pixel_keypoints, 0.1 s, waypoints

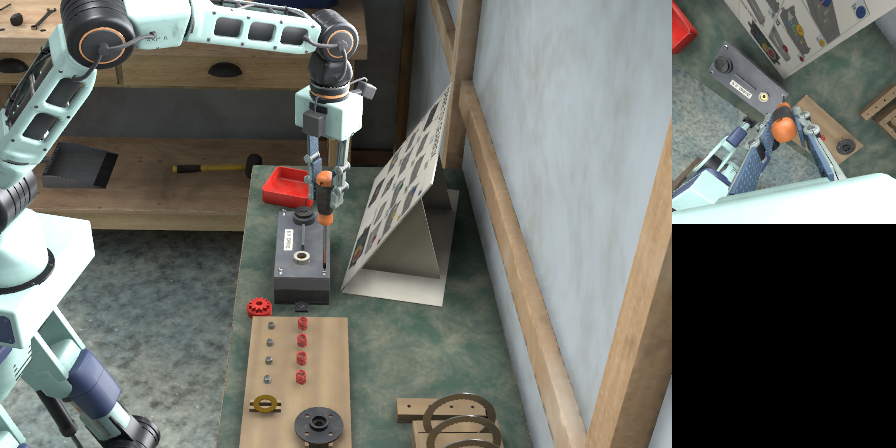R -17 -57 1525, -4 83 56, 83 34 -45, 32. Base. Camera 1051, 3 -83 -56

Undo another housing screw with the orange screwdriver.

R491355502486445497492451505 B500500500
